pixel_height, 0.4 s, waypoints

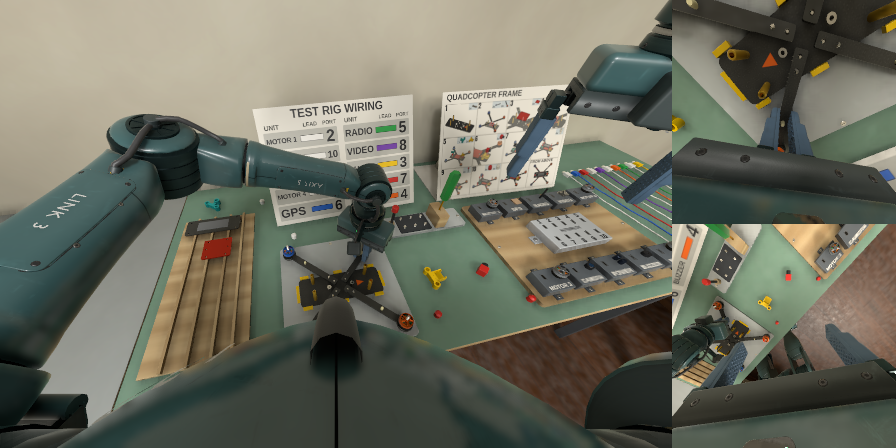R 285 162 222, 1 100 0, 90 -1 -43, 110. L 61 454 311, 0 100 0, -84 0 55, 13. Base. Head 0 48. Camera 477, 0 74 67, 100 0 0

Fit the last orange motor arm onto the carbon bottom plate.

R572177315500499500500 L360253021500499500511 B500500500 E500499
